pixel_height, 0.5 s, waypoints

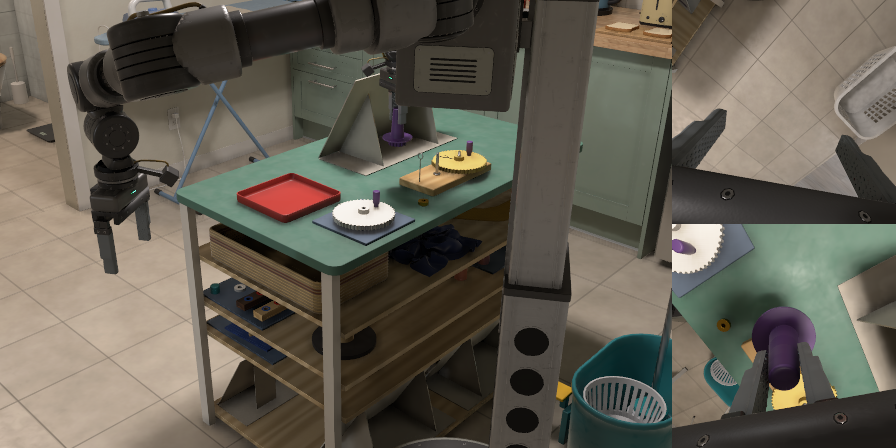R 153 646 1948, 0 100 0, -49 0 87, 28. L -355 612 1166, 0 100 0, -23 0 -97, 110. Base. Camera 846, 0 44 90, 100 1 0

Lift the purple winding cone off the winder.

R379141138500500500472 L127248234 B500500500
